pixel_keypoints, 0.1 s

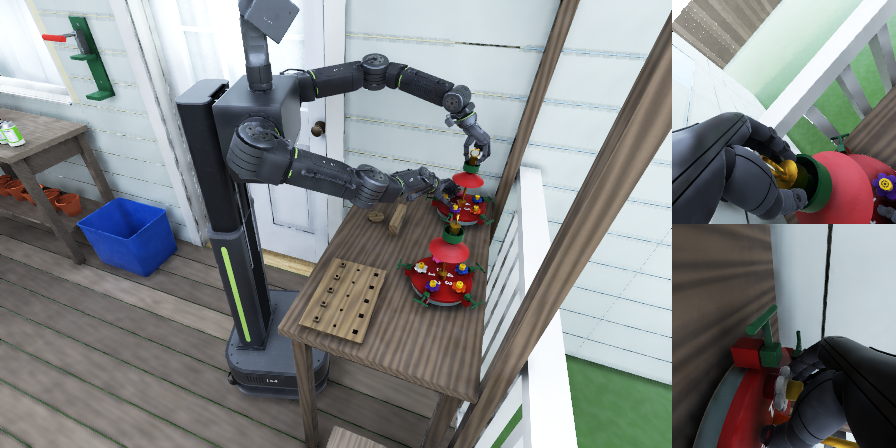R 415 -85 1270, 69 66 30, 30 -64 71, 45, tips 8 12 104, 14 70 105, 3 69 105, -10 70 102, -23 71 92. L 452 -214 1147, -1 77 63, -87 -32 39, 24, tips 12 -21 105, 20 -57 105, 5 -57 105, -9 -36 47, -19 -35 43. Base. Camera 774, 0 -78 -62

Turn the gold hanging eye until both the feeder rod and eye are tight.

R592433502611476499613458505t504499500i504499501m500500500r500500500l500501500 L645350500628402491644402507t500506500i500493500m500492500r500501503l501501502 B500500500
